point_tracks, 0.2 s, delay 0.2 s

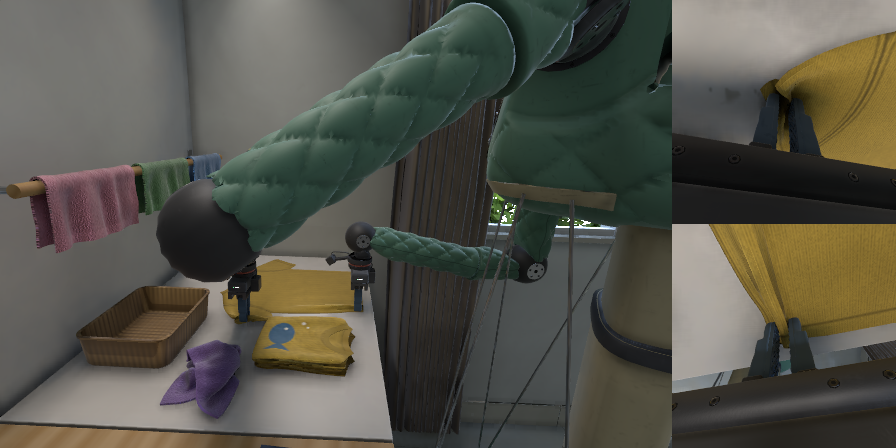R 63 238 1008, -3 97 25, 4 -25 97, 12. L -248 248 934, -3 97 24, 4 -24 97, 12. Base. Camera 494, 3 -97 -25
0: (358.5, 266.0, 0.978)
1: (356.7, 307.0, 0.992)
2: (356.5, 301.8, 1.023)
10: (242.0, 272.9, 0.905)
11: (245.4, 311.2, 0.950)
12: (241.9, 317.1, 0.919)
base: (0.000, 0.000, 0.000)

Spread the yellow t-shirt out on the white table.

0: (358.2, 265.9, 0.984)
1: (356.6, 306.2, 1.001)
2: (356.4, 302.1, 1.026)
10: (242.4, 272.8, 0.910)
11: (245.7, 311.4, 0.952)
12: (242.9, 316.2, 0.927)
